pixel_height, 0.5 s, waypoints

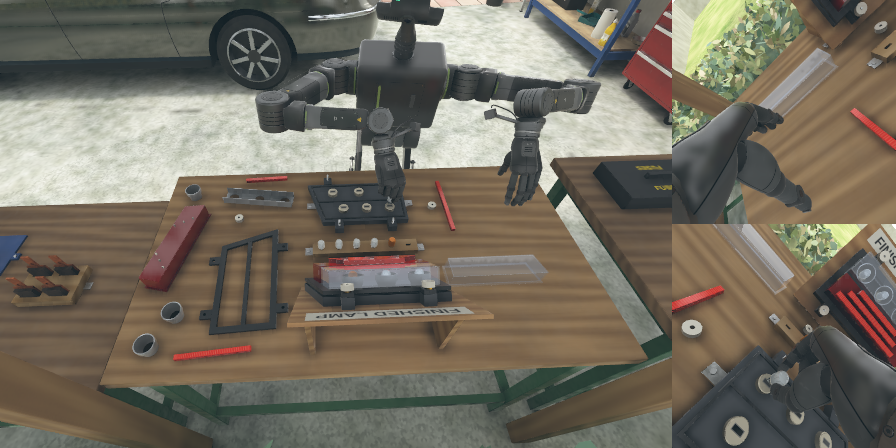R 163 708 685, 0 100 0, 30 -1 -95, 7, tips 15 31 124, 15 61 125, 6 45 62, -10 42 56, -22 42 51. L 472 647 663, 0 100 0, 11 0 99, 96, tips 15 12 123, 21 -106 124, 4 -106 125, -13 -107 122, -28 -104 102. Base. Camera 783, 0 77 63, 100 1 0

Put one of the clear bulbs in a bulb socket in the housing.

R391198062501500499493t501515496i502486495m500500500r500500500l500500500 L504185136
